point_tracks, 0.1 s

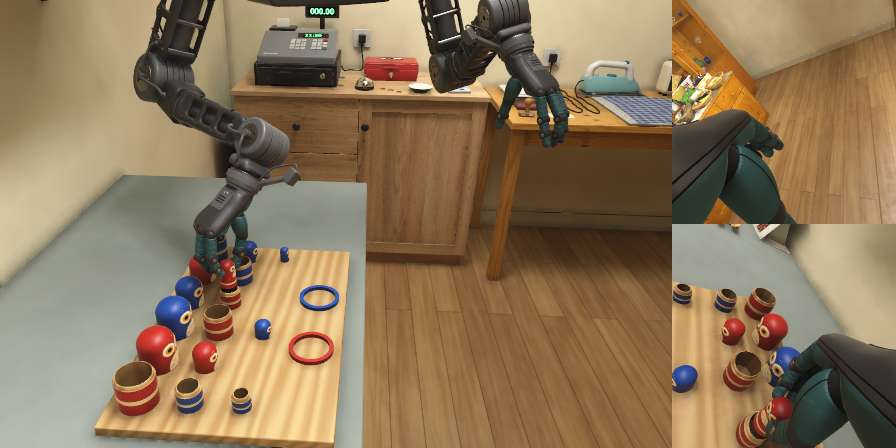R -193 72 934, -1 88 47, -72 32 -62, 20, tips 16 28 124, 23 64 126, 6 64 126, -10 43 56. L 346 -171 981, -1 89 47, -52 -40 75, 96, tips 15 12 123, 21 -106 124, 4 -106 125, -13 -107 122. Base. Camera 1405, 1 -89 -47
0: (218.9, 202.5, 0.877)
1: (234.9, 259.7, 0.946)
2: (215.5, 268.2, 0.921)
3: (0.016, 0.028, 0.124)
4: (0.023, 0.064, 0.126)
5: (0.006, 0.064, 0.126)
6: (-0.010, 0.043, 0.056)
10: (534.4, 63.8, 0.926)
11: (498.6, 122.2, 1.025)
12: (548.1, 139.2, 0.938)
13: (0.015, 0.012, 0.123)
14: (0.021, -0.106, 0.124)
15: (0.004, -0.106, 0.125)
16: (-0.013, -0.107, 0.122)
base: (0.000, 0.000, 0.000)

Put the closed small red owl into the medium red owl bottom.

0: (222.4, 202.1, 0.881)
1: (232.3, 261.6, 0.943)
2: (219.9, 266.6, 0.927)
3: (0.016, 0.040, 0.122)
4: (0.023, 0.060, 0.124)
5: (0.006, 0.057, 0.124)
